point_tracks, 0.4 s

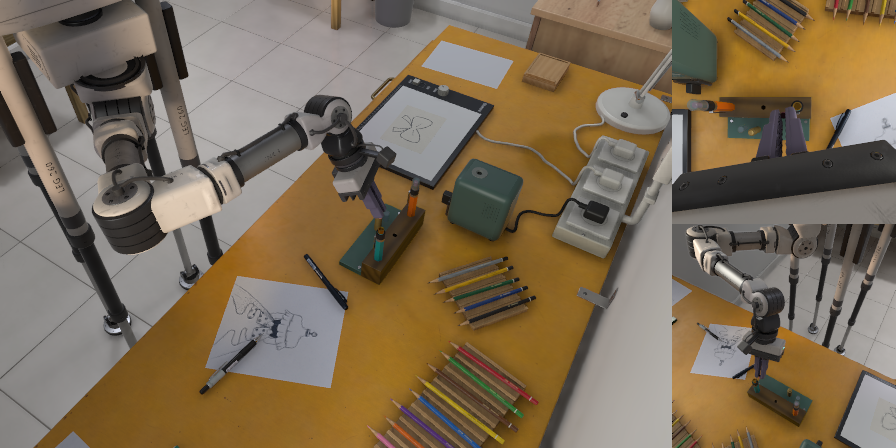R 82 -29 1100, 43 71 56, -34 71 -62, 6. Base. Camera 1825, 1 -66 -75
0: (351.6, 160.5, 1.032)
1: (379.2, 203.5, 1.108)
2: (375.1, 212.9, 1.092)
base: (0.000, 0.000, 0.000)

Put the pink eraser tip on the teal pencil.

0: (351.7, 170.7, 1.023)
1: (379.1, 214.2, 1.097)
2: (376.1, 221.5, 1.085)
